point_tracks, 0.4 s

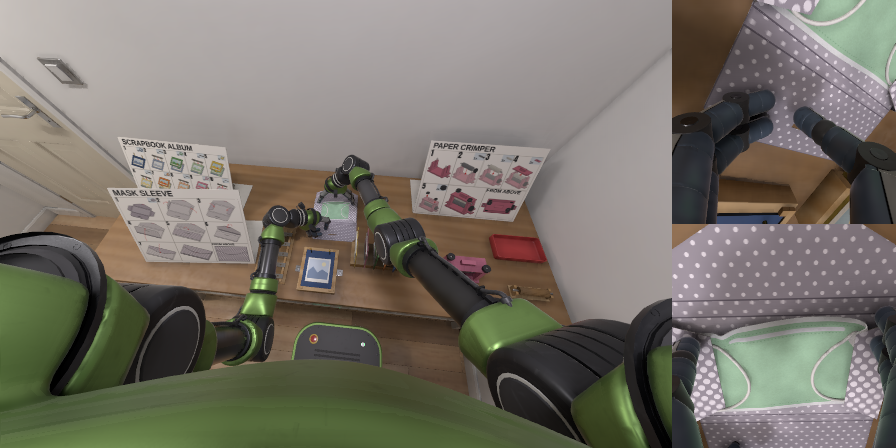R 1 -101 985, 1 42 91, 100 1 -2, 126, tips 0 -75 145, 12 74 147, -12 74 146. L -57 23 915, 34 33 88, 85 -50 -14, 14, tips 0 16 145, 12 -15 147, -12 -15 146. Base. Head 6 60. Camera 826, 0 -50 -87
0: (334.8, 184.2, 0.876)
1: (318.5, 199.9, 0.986)
2: (351.7, 200.0, 0.984)
3: (0.000, -0.075, 0.145)
4: (0.012, 0.074, 0.147)
5: (-0.012, 0.074, 0.146)
10: (307.7, 218.3, 0.809)
11: (324.5, 226.5, 0.912)
12: (317.5, 230.7, 0.917)
13: (0.000, 0.016, 0.145)
14: (0.012, -0.015, 0.147)
15: (-0.012, -0.015, 0.146)
base: (0.000, 0.000, 0.000)
head: (0.103, 1.048)

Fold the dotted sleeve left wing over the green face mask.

0: (336.2, 184.6, 0.878)
1: (320.1, 199.6, 0.990)
2: (353.2, 201.0, 0.984)
3: (0.000, -0.075, 0.146)
4: (0.012, 0.074, 0.146)
5: (-0.012, 0.074, 0.147)
10: (307.0, 217.3, 0.813)
11: (324.5, 226.1, 0.914)
12: (316.5, 230.3, 0.921)
14: (0.012, -0.018, 0.148)
15: (-0.012, -0.020, 0.148)
